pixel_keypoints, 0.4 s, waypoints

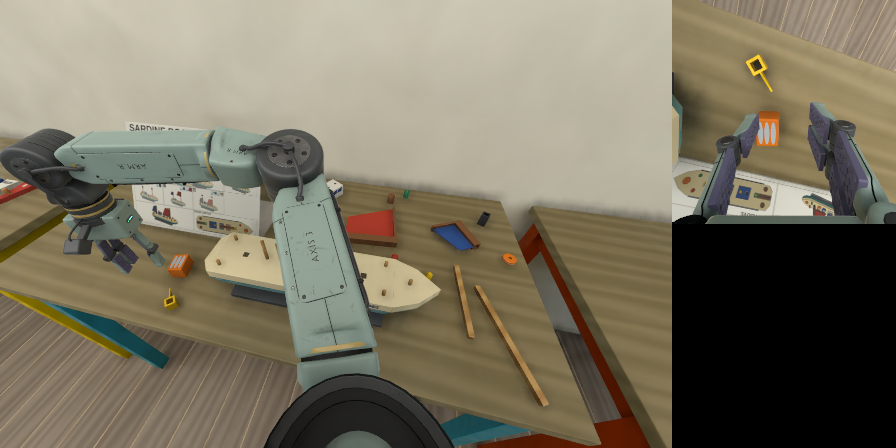R -427 79 530, 0 72 69, -100 5 -5, 53. Base. Head 12 44. Camera 1333, 0 -72 -70

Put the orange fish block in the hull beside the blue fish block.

R270493496323550497289553497 B545491501
